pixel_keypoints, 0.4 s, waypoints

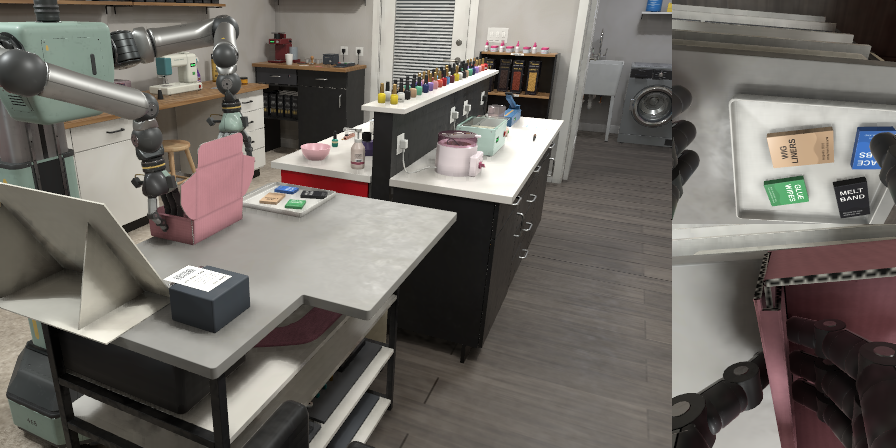R -452 0 1495, 14 95 29, 44 -32 84, 4, tips 0 -12 144, 23 9 146, 0 9 147, -23 10 146. L -318 -214 1791, 6 95 32, 45 -31 84, 112, tips 0 66 145, 23 -64 147, 0 -64 146, -23 -64 147. Base. Camera 588, 1 -93 -36

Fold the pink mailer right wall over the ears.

R311436490319503492323499488t500520490i500489495m500485493r500490496 L397344500414393502388407498t500500500i500500500m500500500r500500500 B514524500
